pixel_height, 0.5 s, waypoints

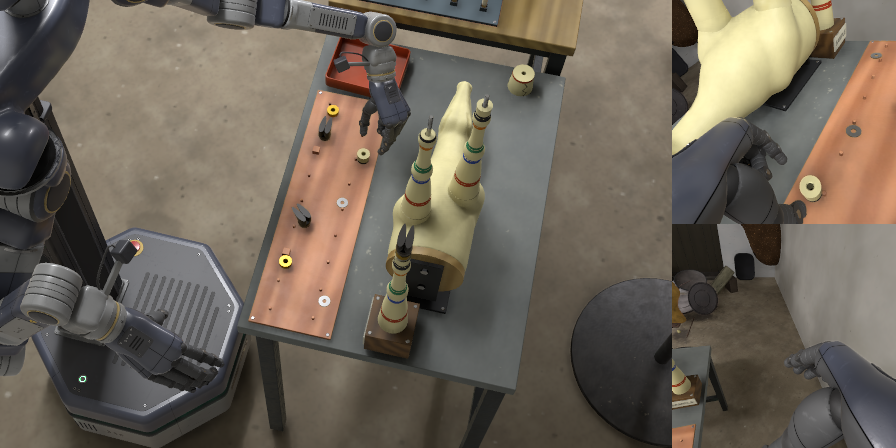R -203 1405 556, 34 87 36, 72 0 -69, 96, tips 15 -12 123, 21 106 124, 4 106 125, -13 107 122, -28 104 102. L 100 1786 1161, -27 94 -21, -60 0 80, 28, tips 15 -17 124, 15 -77 126, 7 -44 74, -10 -40 66, -21 -40 59. Base. Camera 1847, 1 88 47, 100 -1 0

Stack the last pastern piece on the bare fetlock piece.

R188339442499499500500 L370142051500500500500t501500500i500500500m500500499r500500499l500500499 B500500500
